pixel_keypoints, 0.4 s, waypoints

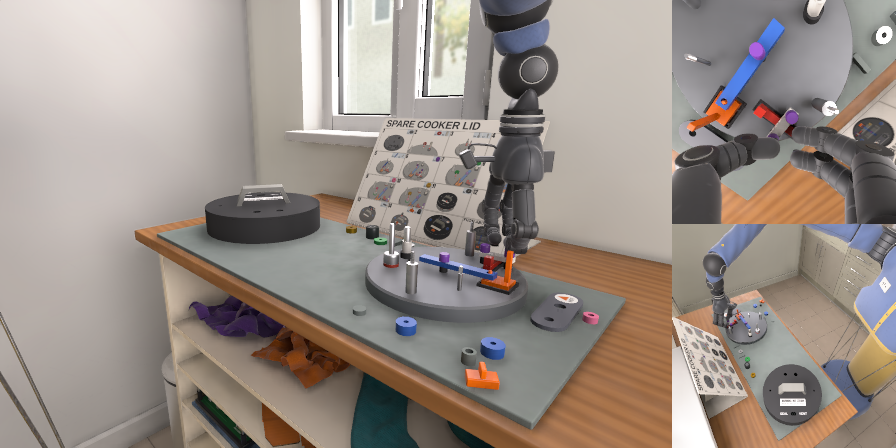R 273 37 661, 1 96 29, 10 -29 95, 12, tips 0 -16 155, 15 18 160, -15 19 160. Base. Camera 278, -1 -96 -27

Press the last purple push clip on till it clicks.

R675438505671555498663540515t500487512i500501500m500500500 B500501500
